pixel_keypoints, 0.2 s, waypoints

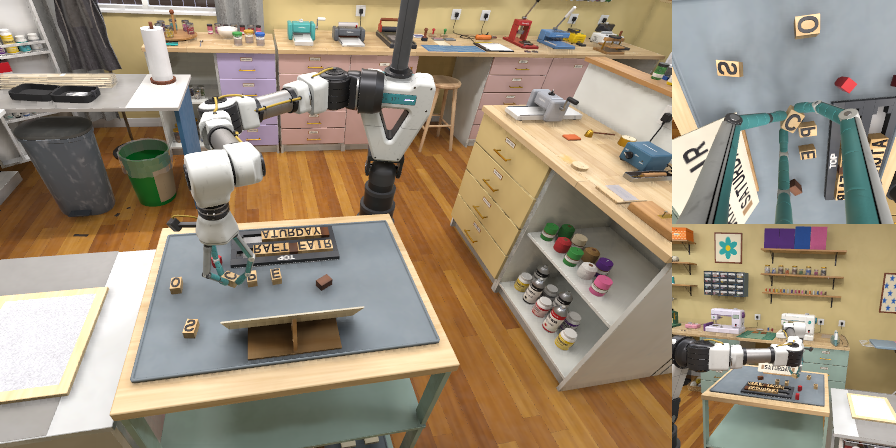R -255 131 850, -8 76 64, 41 -56 72, 22, tips 0 -1 198, 22 12 199, -23 13 199. Base. Camera 721, 6 -77 -63

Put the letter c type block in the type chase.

R389502539390560551400552532t500502499i493497498m508498498 B500500500
